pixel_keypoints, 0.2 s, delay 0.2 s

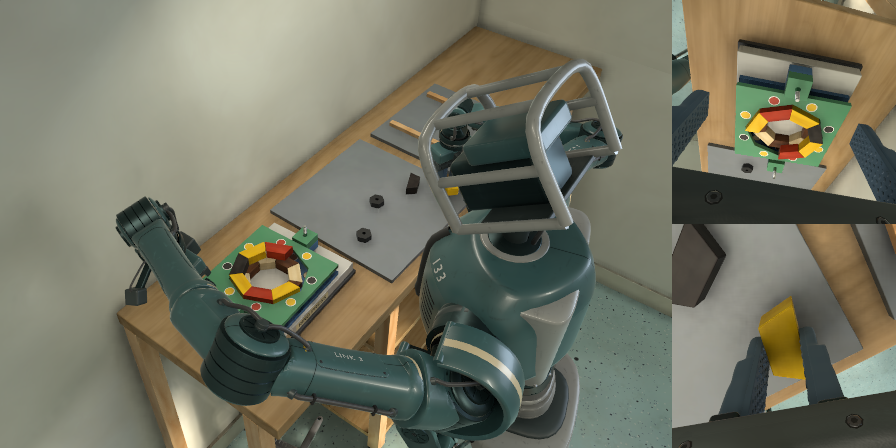R 269 -101 1658, 0 72 70, 85 -36 38, 25. L -240 108 1152, 17 53 83, -80 -42 43, 110. Base. Camera 1139, 0 -71 -70

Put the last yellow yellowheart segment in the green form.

R601354452592420457598415452 B500500500
